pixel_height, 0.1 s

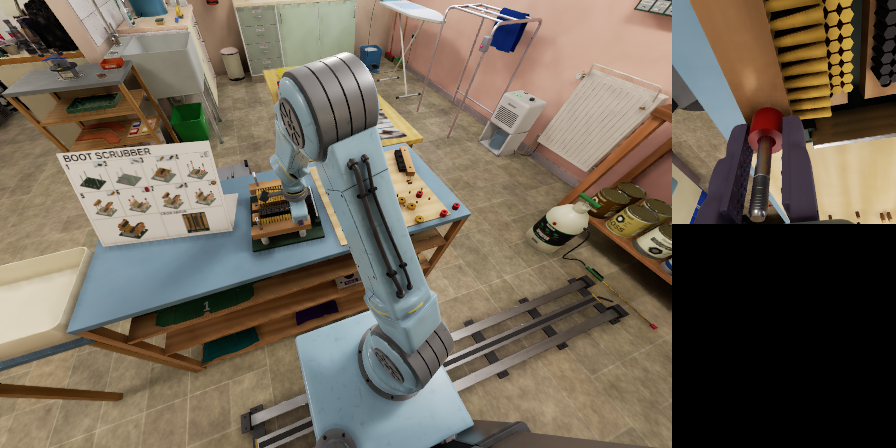R -116 562 482, 0 100 0, -25 0 97, 21. Base. Head -19 52. Camera 665, 0 78 62, 100 0 0

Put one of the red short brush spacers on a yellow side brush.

R299214102500500500510 B500500500
